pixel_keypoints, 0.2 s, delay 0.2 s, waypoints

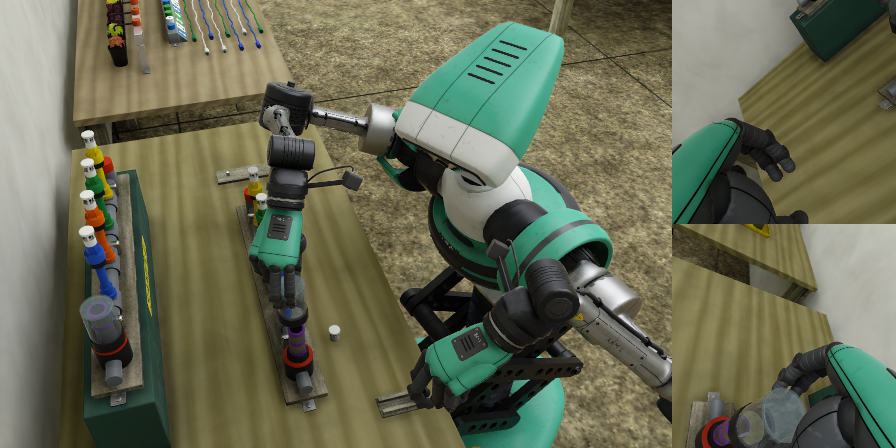R -74 106 1051, 2 76 65, -21 64 -74, 40, tips 16 18 124, 25 73 125, 6 74 125, -10 43 56, -22 42 51. L 149 229 880, 1 74 67, 97 -16 16, 35, tips 15 -22 124, 24 -72 125, 6 -72 125, -10 -40 66, -22 -39 59. Base. Camera 1001, -1 -75 -67

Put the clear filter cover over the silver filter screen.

R452526504460592499453622508t502529492i498485496m500485495r500500500l501499501 L617665501627741501586754500t500501500i500499500m500501500r500500499l500499499 B500500500
